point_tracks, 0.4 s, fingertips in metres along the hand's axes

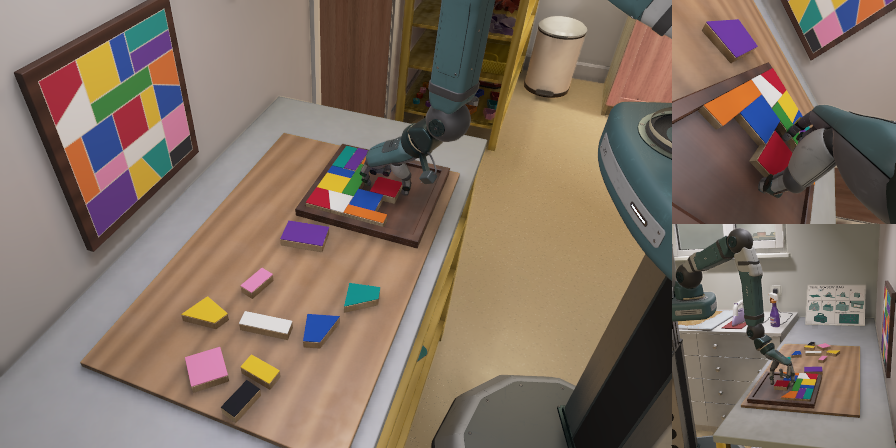R 104 -81 1149, 10 56 82, -93 -25 28, 44, tips 15 6 125, 15 87 126, 7 43 68. Base. Camera 746, 0 -75 -66
0: (383.2, 145.2, 1.051)
1: (399.5, 187.8, 1.140)
2: (370.2, 180.7, 1.158)
3 thumb: (0.015, 0.006, 0.125)
4 index: (0.015, 0.087, 0.126)
5 middle: (0.007, 0.043, 0.068)
base: (0.000, 0.000, 0.000)

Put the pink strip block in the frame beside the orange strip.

0: (387.5, 146.1, 1.045)
1: (399.8, 187.6, 1.140)
2: (370.8, 178.8, 1.155)
5 middle: (0.006, 0.043, 0.074)
